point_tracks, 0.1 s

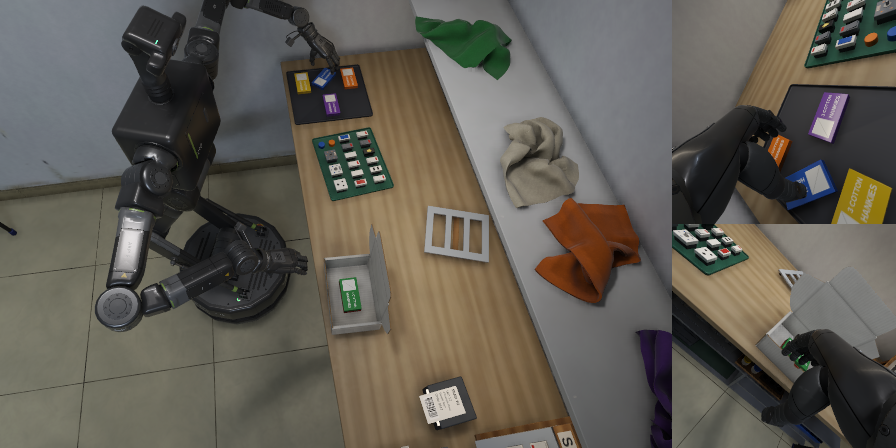R -153 132 1354, 0 46 89, 94 -31 16, 79, tips 15 0 124, 21 94 126, 4 94 125, -13 94 122, -28 95 107. L -53 -641 1820, 1 40 92, -89 -42 20, 78, tips 15 0 125, 21 -93 126, 3 -93 125, -13 -94 122, -27 -93 108. Base. Camera 2234, 3 -47 -88
0: (280.2, 250.4, 1.247)
1: (268.9, 271.6, 1.346)
2: (300.1, 261.1, 1.361)
3: (0.015, 0.000, 0.124)
4: (0.021, 0.094, 0.126)
5: (0.004, 0.094, 0.125)
6: (-0.013, 0.094, 0.122)
7: (-0.028, 0.095, 0.107)
10: (320.6, 43.4, 1.710)
11: (311.4, 61.7, 1.830)
12: (332.5, 70.2, 1.810)
13: (0.015, 0.000, 0.125)
14: (0.021, -0.093, 0.126)
15: (0.003, -0.093, 0.125)
16: (-0.013, -0.094, 0.122)
17: (-0.027, -0.093, 0.108)
base: (0.000, 0.000, 0.000)

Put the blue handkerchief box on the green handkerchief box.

0: (280.3, 250.3, 1.247)
1: (268.9, 271.5, 1.346)
2: (300.1, 261.0, 1.361)
6: (-0.013, 0.095, 0.122)
10: (319.8, 40.8, 1.747)
11: (311.1, 58.4, 1.868)
12: (331.4, 67.6, 1.847)
14: (0.021, -0.094, 0.126)
15: (0.004, -0.093, 0.125)
16: (-0.013, -0.095, 0.122)
17: (-0.028, -0.096, 0.107)
